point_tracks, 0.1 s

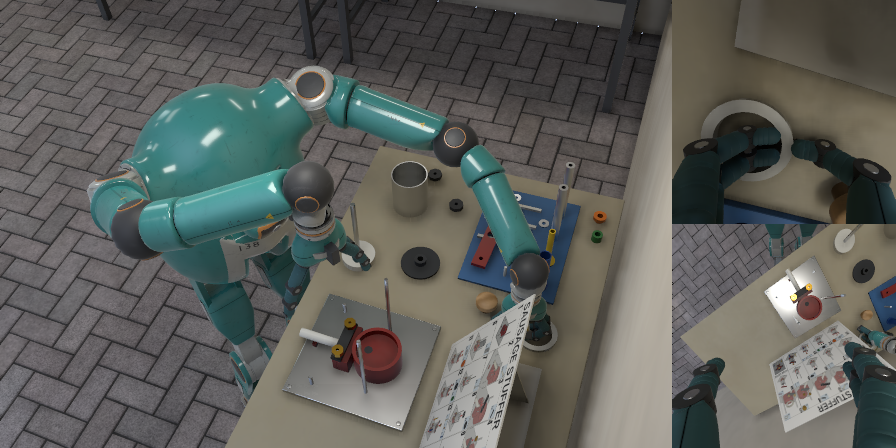R -16 97 1239, 9 63 77, 79 -52 33, 126, tips 0 -75 146, 12 74 147, -12 74 147. L 400 240 1657, 11 63 77, -99 -4 16, 10, tips 0 15 129, 12 -11 130, -12 -11 130. Base. Camera 1463, -10 -63 -77
0: (316.7, 236.9, 1.147)
1: (288.6, 307.4, 1.215)
2: (360.0, 258.8, 1.263)
3: (0.000, -0.075, 0.146)
4: (0.012, 0.074, 0.147)
5: (-0.012, 0.074, 0.147)
10: (523.5, 302.9, 1.565)
11: (511.9, 332.6, 1.660)
12: (525.9, 333.4, 1.655)
13: (0.000, 0.015, 0.129)
14: (0.012, -0.011, 0.130)
15: (-0.012, -0.011, 0.130)
base: (0.000, 0.000, 0.000)

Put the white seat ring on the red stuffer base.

0: (316.7, 237.0, 1.147)
1: (288.6, 307.5, 1.215)
2: (360.1, 258.9, 1.263)
10: (523.5, 300.1, 1.557)
11: (513.9, 330.2, 1.651)
12: (523.3, 330.8, 1.648)
13: (0.000, 0.010, 0.126)
14: (0.012, -0.006, 0.128)
15: (-0.012, -0.006, 0.128)
